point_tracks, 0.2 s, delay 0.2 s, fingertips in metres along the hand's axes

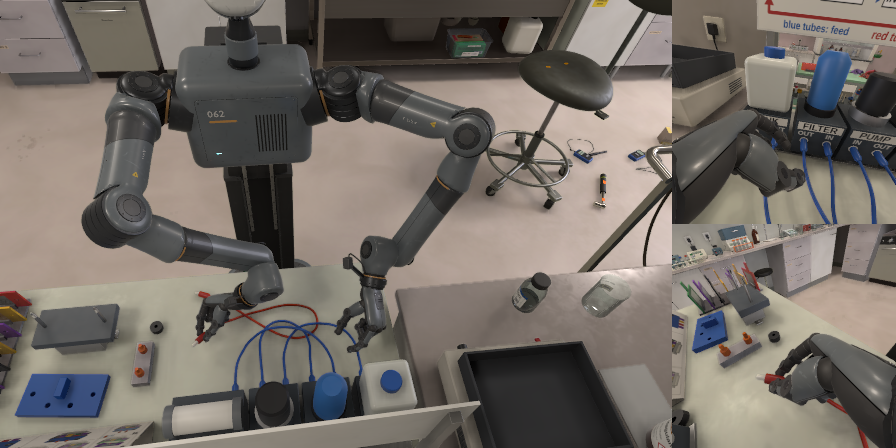R -317 271 1078, -36 92 18, -75 -40 54, 0, tips 25 40 124, 25 65 127, 6 40 65, -13 38 59. L 30 275 1046, -61 72 33, -54 -68 50, 19, tips 26 -20 124, 26 -72 125, 6 -40 65, -13 -38 59. Base. Camera 1937, 6 -62 -78
0: (222.1, 289.3, 1.056)
1: (209.5, 334.5, 1.073)
2: (204.8, 330.3, 1.084)
3 thumb: (0.025, 0.040, 0.124)
4 index: (0.025, 0.065, 0.127)
5 middle: (0.006, 0.040, 0.065)
6 ring: (-0.013, 0.038, 0.059)
10: (379.4, 304.4, 1.007)
11: (342.9, 331.0, 1.056)
12: (351.9, 344.2, 1.036)
13 thumb: (0.026, -0.020, 0.124)
14 index: (0.026, -0.072, 0.125)
15 middle: (0.006, -0.040, 0.065)
16 ring: (-0.013, -0.038, 0.059)
base: (0.000, 0.000, 0.000)

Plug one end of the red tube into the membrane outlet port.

0: (211.1, 292.2, 1.048)
1: (211.1, 340.5, 1.060)
2: (205.0, 338.3, 1.069)
3 thumb: (0.027, 0.055, 0.120)
4 index: (0.024, 0.052, 0.123)
10: (379.3, 304.5, 1.007)
11: (342.9, 331.0, 1.056)
12: (351.9, 344.2, 1.036)
13 thumb: (0.025, -0.020, 0.124)
16 ring: (-0.013, -0.038, 0.060)
